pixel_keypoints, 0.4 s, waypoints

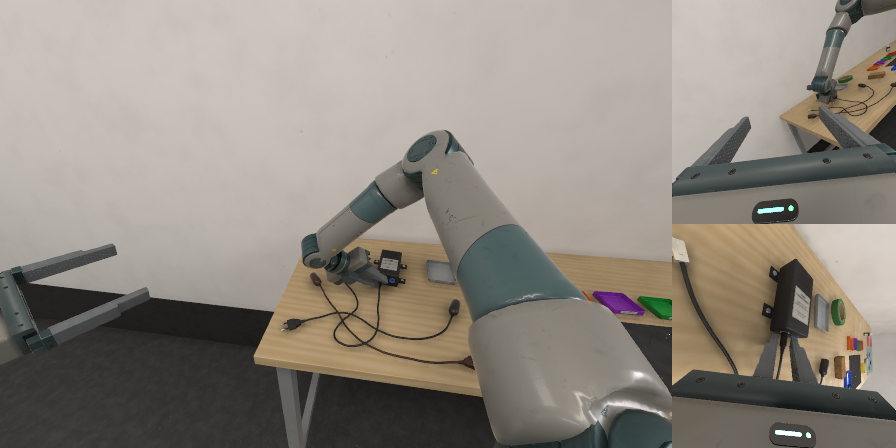R 133 175 802, 71 42 57, 70 -52 -49, 22. L -385 88 475, 60 -30 74, 76 51 -41, 128. Camera 552, 0 -89 -46

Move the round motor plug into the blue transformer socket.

R516565500540586493545582507 L190623499306609500272537499
